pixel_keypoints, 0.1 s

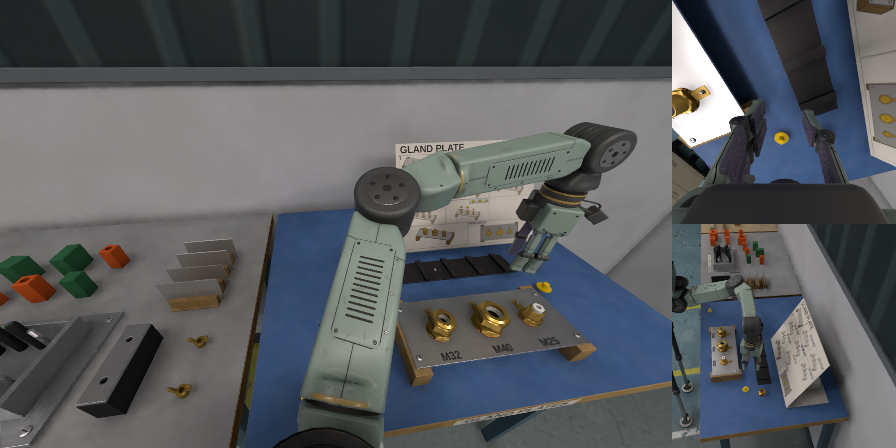R 422 74 513, -1 82 58, 28 -55 79, 46. Base. Camera 1323, 0 -81 -58

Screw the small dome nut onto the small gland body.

R722478556706556552684528549 B500500500
